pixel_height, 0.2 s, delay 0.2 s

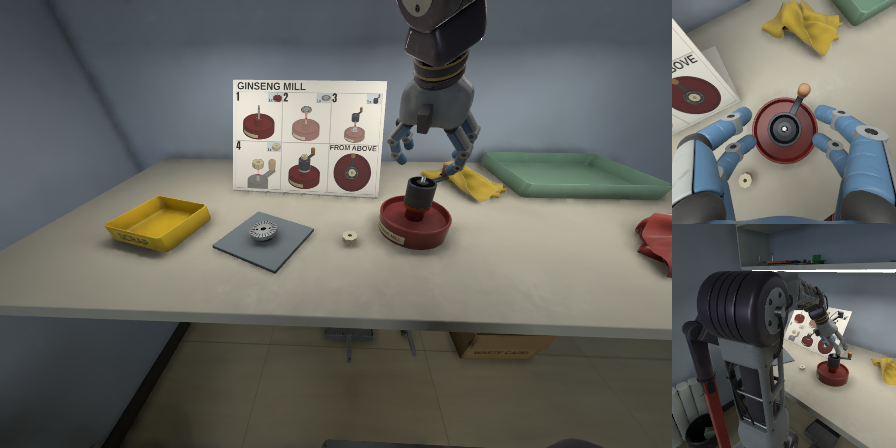R 171 146 406, 28 85 44, 84 0 -54, 70, tips 18 -43 146, 18 42 146, -18 42 147, -18 -43 146. Camera 317, 0 60 80, 100 0 0

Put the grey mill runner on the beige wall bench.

R424171139500500500493t500505500i500493500m500493500r500507499
